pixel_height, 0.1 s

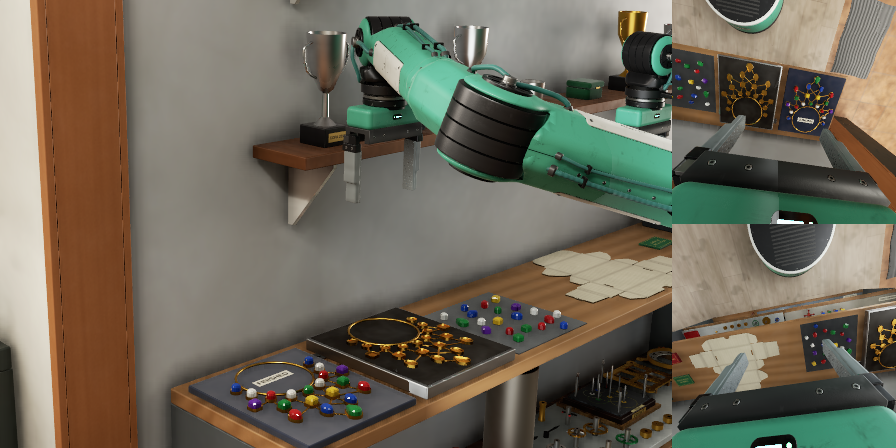R 531 400 1759, 0 100 0, -71 0 -71, 110. L 75 360 1468, 0 100 0, -71 0 -71, 110. Camera 671, 1 27 96, 100 -2 0

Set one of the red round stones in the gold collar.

R637174271500500500500 L397193295497500502500
